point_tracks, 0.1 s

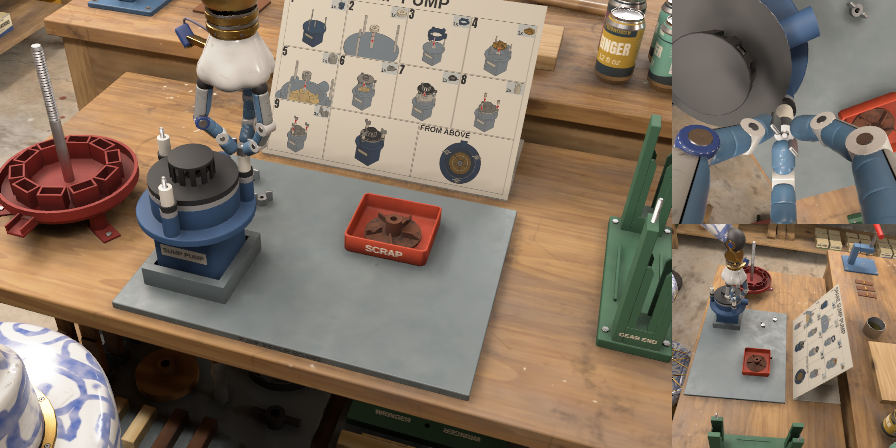R -117 -103 971, 0 79 62, 95 -19 25, 11, tips 0 -14 146, 12 7 145, -11 6 145. Base. Camera 1530, 1 -79 -62
0: (234.0, 52.3, 0.897)
1: (229.2, 142.7, 0.967)
2: (253.4, 138.5, 0.975)
3: (0.000, -0.014, 0.146)
4: (0.012, 0.007, 0.145)
5: (-0.011, 0.006, 0.145)
base: (0.000, 0.000, 0.000)

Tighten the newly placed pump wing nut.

0: (233.7, 52.3, 0.897)
1: (233.2, 139.7, 0.973)
2: (248.8, 141.0, 0.971)
3: (0.000, -0.004, 0.141)
4: (0.000, 0.000, 0.138)
5: (0.000, 0.000, 0.139)
